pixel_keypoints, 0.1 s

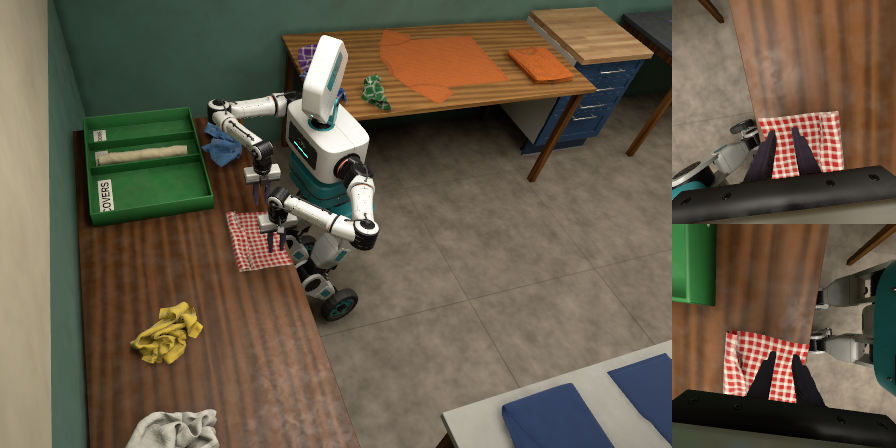R -291 -92 2068, -12 65 75, 95 -15 29, 29. L -218 86 1921, -12 66 74, -94 15 -29, 29. Base. Camera 1606, 12 -66 -74

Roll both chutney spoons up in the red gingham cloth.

R430437511423470510435467510 L446507512438541512450537511
